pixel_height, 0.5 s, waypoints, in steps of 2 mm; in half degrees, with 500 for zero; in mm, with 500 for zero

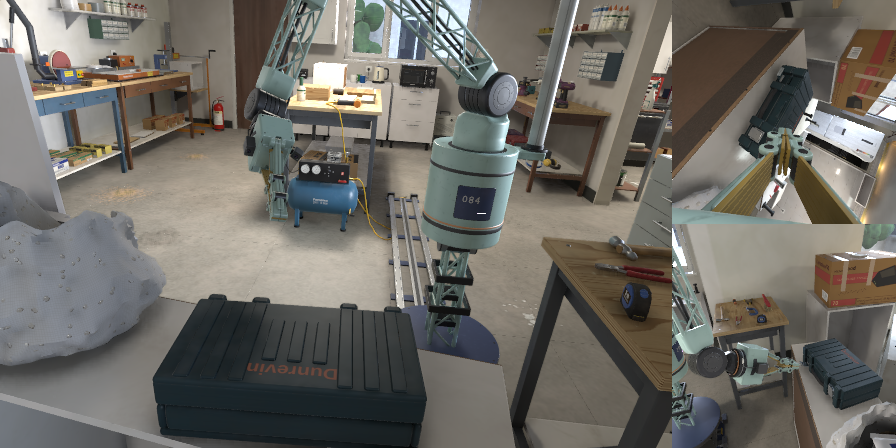R -103 334 839, 20 49 -85, 34 -85 -41, 0. Camera 1396, 2 39 92, 100 -6 0

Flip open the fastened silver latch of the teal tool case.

R249273483465540471501
